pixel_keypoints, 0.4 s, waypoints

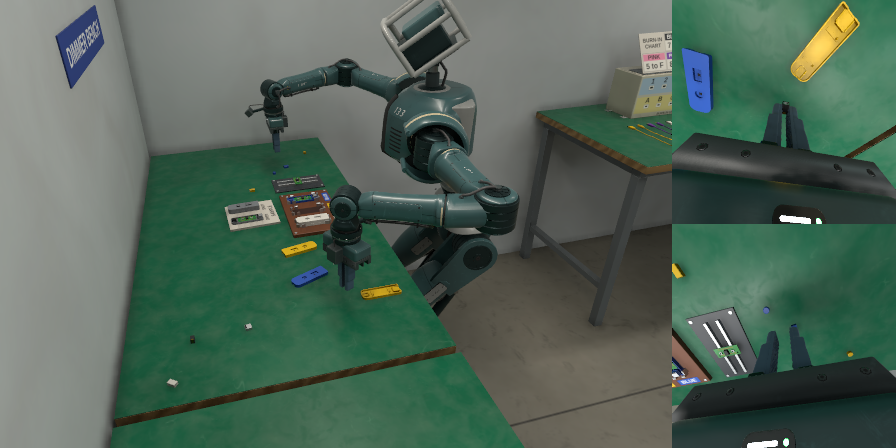R -213 -275 1819, 2 86 51, -25 -49 84, 17. L 24 136 1168, 1 87 50, 66 37 -66, 8. Base. Camera 1560, -2 -86 -50

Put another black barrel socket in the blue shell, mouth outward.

R437336500 L490479572495544575488542563 B500500500
